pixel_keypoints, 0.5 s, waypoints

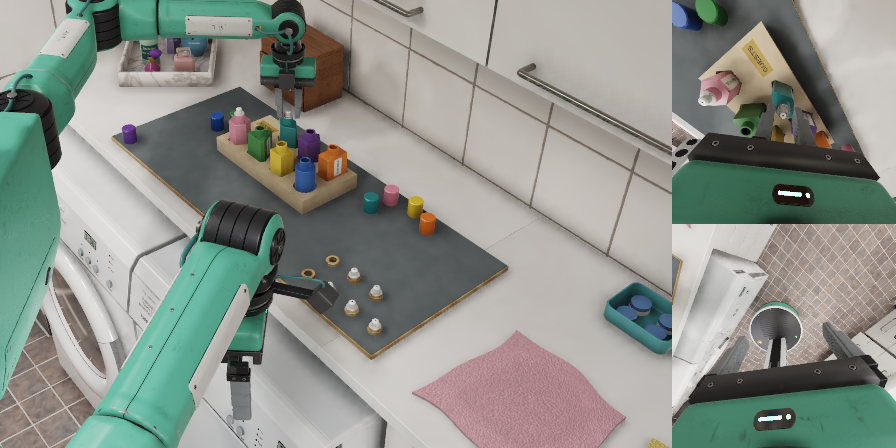R -106 176 1041, -3 78 63, -3 63 -78, 110. L -101 -240 1842, -2 78 62, 100 5 -2, 26. Base. Camera 1101, 3 -78 -63

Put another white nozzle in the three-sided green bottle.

R408609499417658500405781500 L457246473468324475446323475 B500500500
